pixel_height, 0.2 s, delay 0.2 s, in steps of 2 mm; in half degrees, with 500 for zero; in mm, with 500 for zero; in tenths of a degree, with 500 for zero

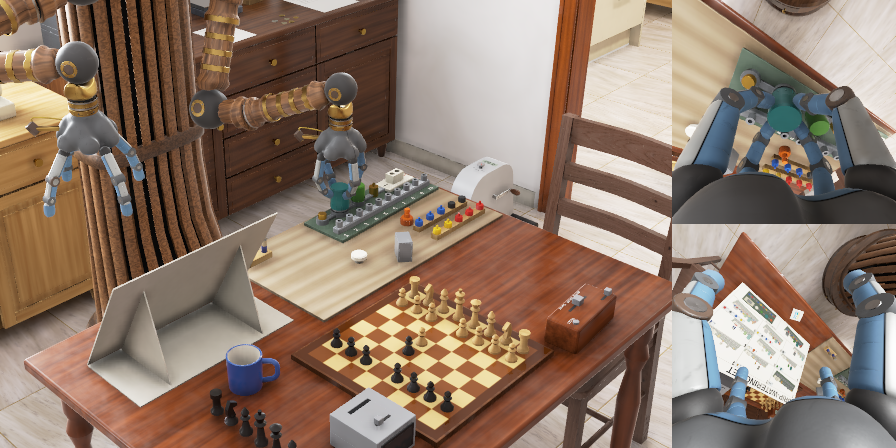R -509 953 1827, 0 100 0, 70 0 72, 195, tips 0 -110 179, 109 0 179, 0 109 179, -109 0 179. L 3 1197 2298, -1 100 2, -55 -2 84, 41, tips 0 31 178, 31 0 178, 0 -29 178, -31 1 178. Base. Camera 2042, 0 49 87, 100 1 0

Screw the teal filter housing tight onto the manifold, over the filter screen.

R095190545500500500500t500500500i500500500m500500500r500500500 L339188423500593501485t500475487i467503482m503530483r531504483 B500500500
